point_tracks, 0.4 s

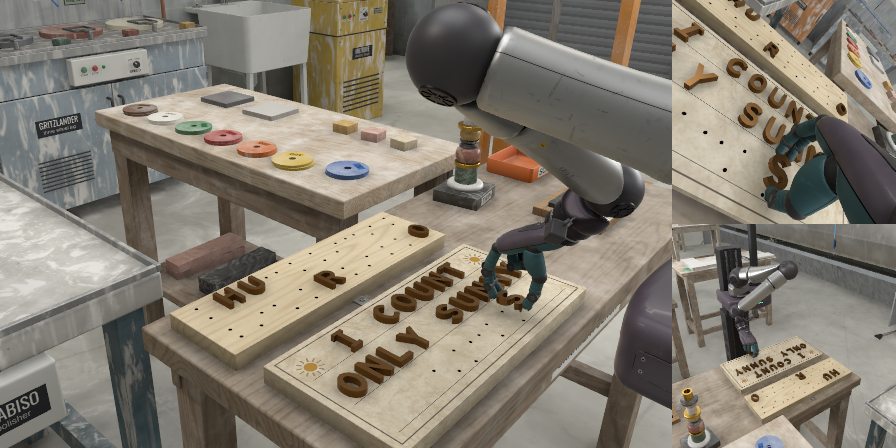R 273 110 1023, -2 90 43, -74 -30 60, 38, tips 15 19 124, 24 72 125, 6 72 125, -10 42 56, -22 42 51. Base. Camera 601, 1 -90 -43
0: (520.6, 224.4, 0.971)
1: (527.2, 300.8, 1.005)
2: (493.4, 287.1, 1.041)
3: (0.015, 0.019, 0.124)
4: (0.024, 0.072, 0.125)
5: (0.006, 0.072, 0.125)
6: (-0.010, 0.042, 0.056)
7: (-0.022, 0.042, 0.051)
base: (0.000, 0.000, 0.000)

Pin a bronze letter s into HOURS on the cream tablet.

0: (524.4, 227.0, 0.972)
1: (526.7, 301.6, 1.010)
2: (501.5, 291.4, 1.037)
3: (0.016, 0.031, 0.122)
4: (0.023, 0.066, 0.124)
5: (0.006, 0.067, 0.123)
6: (-0.011, 0.042, 0.056)
7: (-0.021, 0.041, 0.052)
